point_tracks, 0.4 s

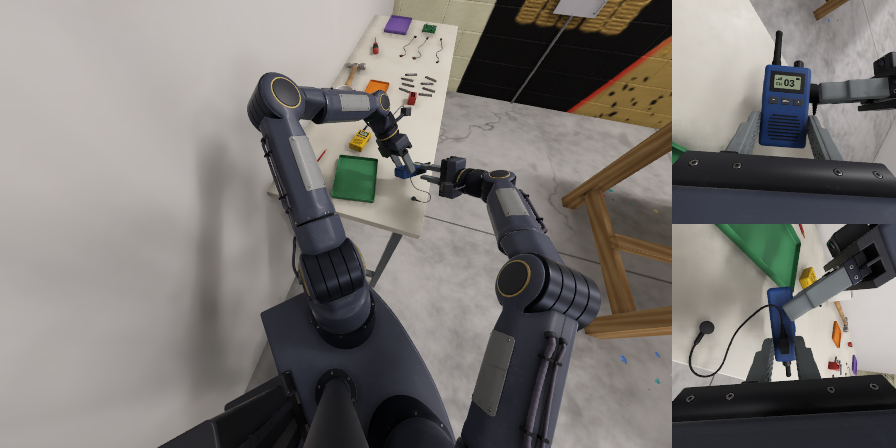R 290 -168 749, -50 -35 79, -14 -87 -48, 24. L 230 -190 772, 55 63 55, 37 40 -84, 55. Camera 660, 0 -50 -87
0: (458.5, 178.5, 0.654)
1: (424.1, 177.5, 0.760)
2: (424.6, 164.4, 0.739)
10: (388.7, 136.1, 0.706)
11: (411.2, 168.4, 0.741)
12: (397.3, 164.0, 0.803)

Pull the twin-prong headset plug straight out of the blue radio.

0: (456.4, 178.0, 0.661)
1: (422.7, 173.6, 0.760)
2: (423.0, 167.7, 0.751)
10: (388.7, 136.1, 0.705)
11: (410.2, 168.0, 0.744)
12: (398.2, 164.1, 0.798)
